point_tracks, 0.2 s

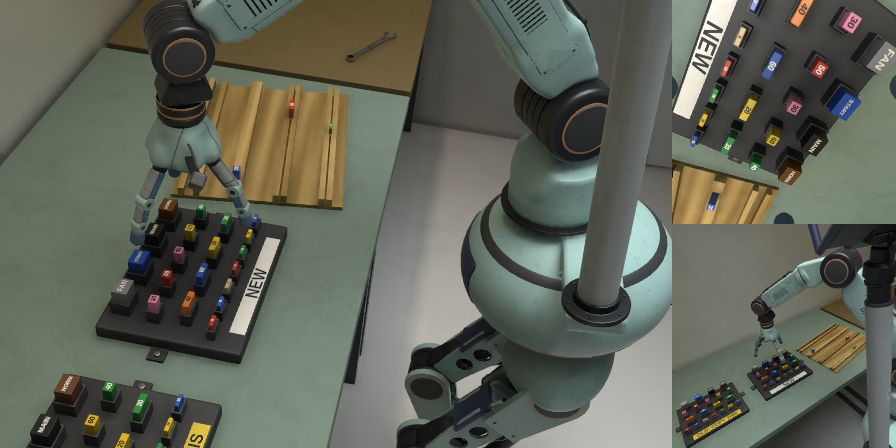R -202 -24 1101, -9 74 67, -98 -19 8, 142, tips 0 -82 146, 71 41 147, -72 41 147. Base. Camera 864, 7 -76 -65
0: (181.7, 133.3, 1.021)
1: (243.3, 217.0, 1.094)
2: (127.7, 194.1, 1.108)
3: (0.000, -0.082, 0.146)
4: (0.071, 0.041, 0.147)
5: (-0.072, 0.041, 0.147)
base: (0.000, 0.000, 0.000)

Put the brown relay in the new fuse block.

0: (190.4, 142.9, 0.996)
1: (253.1, 227.8, 1.069)
2: (134.8, 204.6, 1.083)
3: (0.000, -0.083, 0.146)
